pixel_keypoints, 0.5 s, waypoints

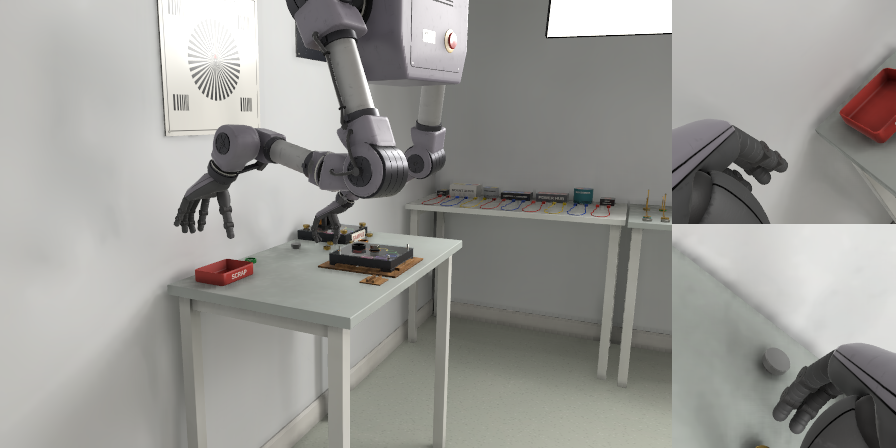R -31 52 1859, 0 98 19, -88 -9 47, 49, tips 15 15 124, 23 79 125, 5 79 125, -11 40 66, -27 38 59. L -275 14 1237, 0 98 19, 78 11 -61, 96, tips 15 12 123, 26 -105 124, 5 -107 125, -16 -106 122, -40 -102 103. Base. Camera 434, 0 -98 -19

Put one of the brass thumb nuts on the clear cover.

R489470500497524501482521498t500505500i500494500m500493500r500500500l500500500 L374428500t500500500m500500500r500500500 B500500500
